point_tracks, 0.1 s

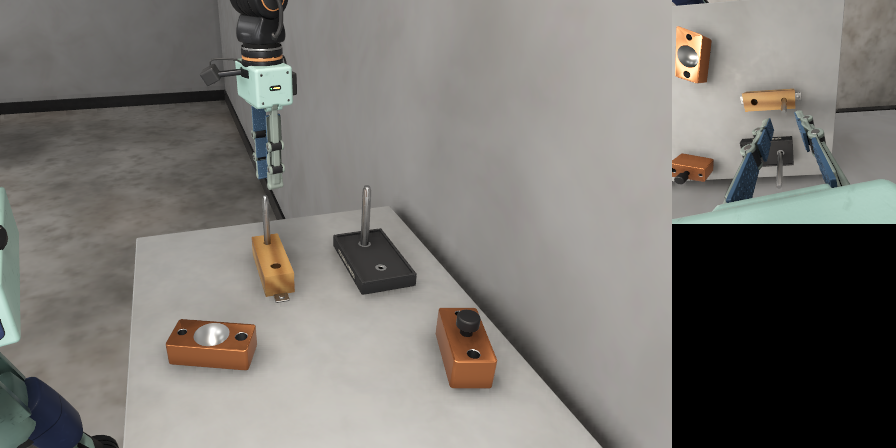R -115 -91 895, -1 88 47, -47 -42 77, 40. Base. Camera 528, 1 -88 -47
0: (263.9, 100.7, 0.838)
1: (274.8, 176.1, 0.871)
2: (261.6, 164.2, 0.918)
base: (0.000, 0.000, 0.000)

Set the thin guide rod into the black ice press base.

0: (260.0, 116.7, 0.848)
1: (273.7, 189.8, 0.885)
2: (254.1, 178.7, 0.925)
